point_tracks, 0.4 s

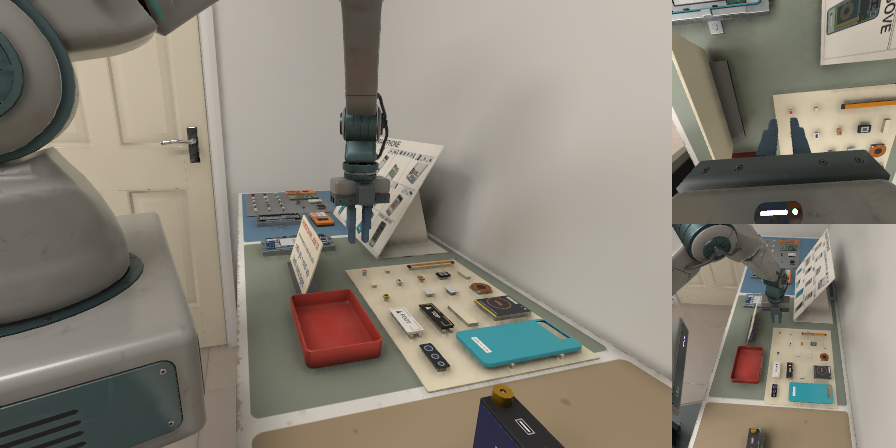R 46 26 727, -1 95 30, 97 -7 24, 17. Base. Camera 323, 1 -96 -29
0: (359.1, 177.6, 0.691)
1: (348.7, 236.1, 0.722)
2: (366.1, 234.7, 0.731)
base: (0.000, 0.000, 0.000)

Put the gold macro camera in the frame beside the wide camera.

0: (385.2, 193.2, 0.606)
1: (371.9, 259.0, 0.636)
2: (391.2, 257.3, 0.645)
